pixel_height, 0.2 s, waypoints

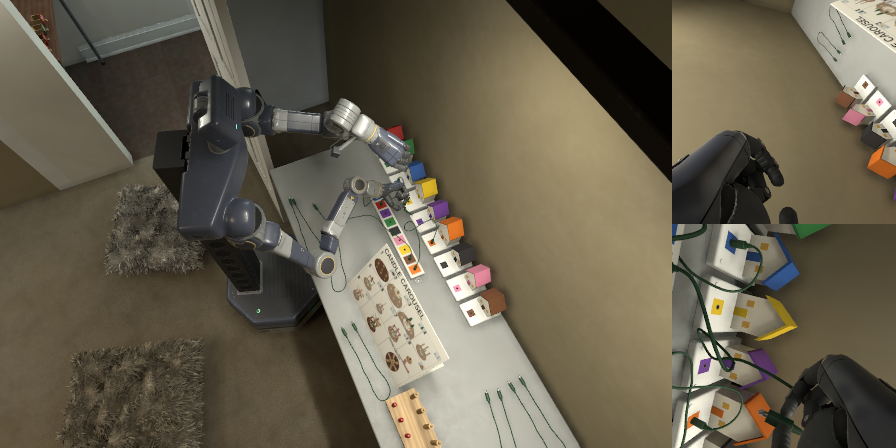R 219 1416 777, 66 54 -52, 56 10 82, 1, tips 18 34 106, 19 56 108, 6 45 63, -10 42 56, -22 42 51. L 160 1055 743, 53 76 37, -56 0 83, 12, tips 18 -28 106, 18 -65 107, 7 -44 75, -10 -41 66, -21 -39 59. Base. Camera 1607, -3 89 45, 100 3 0

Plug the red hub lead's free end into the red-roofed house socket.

R405205191500501500499t500507496i501493496m500500500r500500500l501498501 L399157552500500500501t500501500i500500500m500500499r500500500l500500500 B501499563
